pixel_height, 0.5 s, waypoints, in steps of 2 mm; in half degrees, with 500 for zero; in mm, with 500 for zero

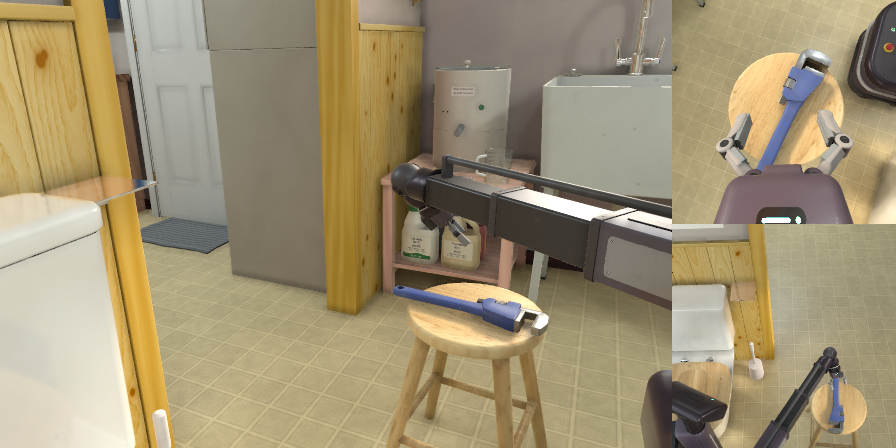R 286 429 1125, 69 72 -5, -7 0 -100, 70. Camera 1120, -1 32 95, 100 3 0

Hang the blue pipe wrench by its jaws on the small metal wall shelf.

R461286284
